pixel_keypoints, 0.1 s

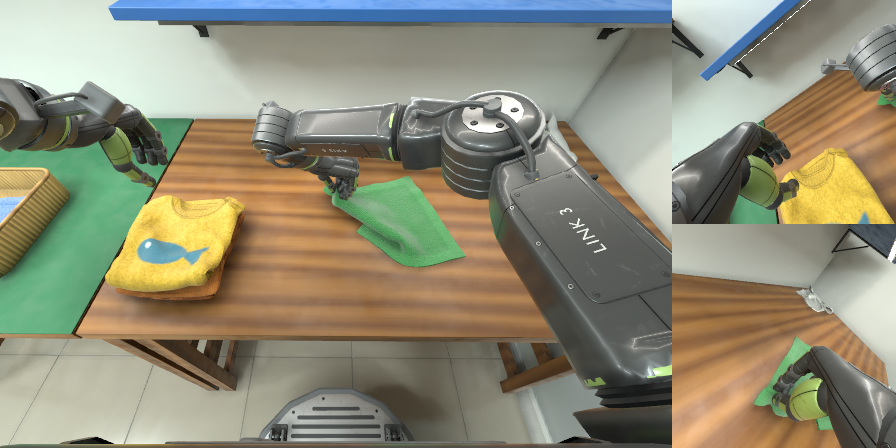R 2 -83 637, 3 55 84, 91 -37 21, 0, tips 16 38 125, 22 52 126, 9 53 126, -12 47 122, -28 49 109. L -284 -86 444, 5 53 85, 1 85 -53, 29, tips 15 -25 124, 21 -69 126, 4 -69 126, -12 -70 122, -28 -72 109. Base. Head 0 52. Camera 488, 0 -62 -78

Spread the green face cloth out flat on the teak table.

R497381504496446504504442504t505542476i497476488m496486493r500501499l500500500 L258312500311436497322397503t500500500i500500500m500500500r500500500l500500500 B500500500 E501500
